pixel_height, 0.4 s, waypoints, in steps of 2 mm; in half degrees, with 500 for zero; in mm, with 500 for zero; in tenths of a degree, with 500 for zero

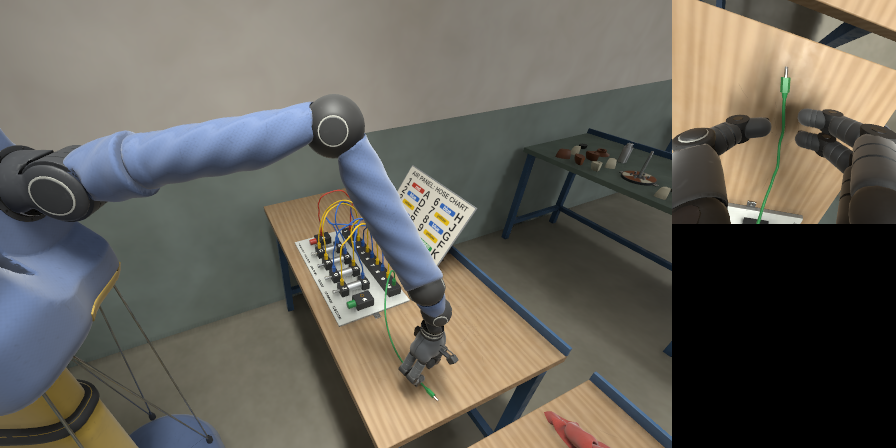R 235 929 569, 0 100 -1, -81 -1 -59, 30, tips 0 -27 158, 15 25 160, -15 25 160. Base. Camera 1847, -1 57 82, 100 2 0

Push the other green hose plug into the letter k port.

R427388432500498499501t500500501i500501500m500501500 B500501500
